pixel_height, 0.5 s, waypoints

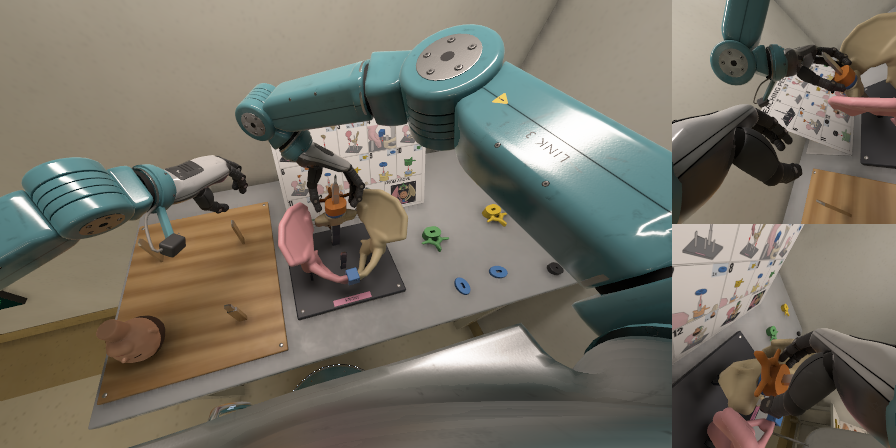R -1 403 337, 11 91 -40, 97 -1 24, 61, tips 15 9 125, 24 85 125, 6 85 126. L -206 356 314, 2 95 32, -50 29 -82, 32, tips 15 -23 125, 23 -70 126, 7 -70 125. Base. Head -15 55. Camera 576, 0 82 57, 100 0 0

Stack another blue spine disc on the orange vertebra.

R366141248507441504501t500499500i500500500m500500500 L230196220500500500499t500500500i500500500m500499500 B500500500
